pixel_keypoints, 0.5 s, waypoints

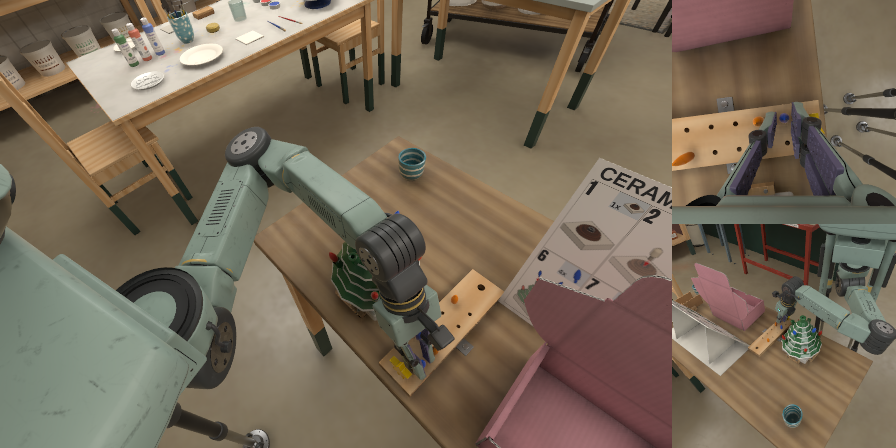R 142 226 582, 29 80 53, -83 49 -27, 19. Base. Camera 650, -11 -62 -78

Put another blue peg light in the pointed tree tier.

R570628499588691497577705503 B500500500
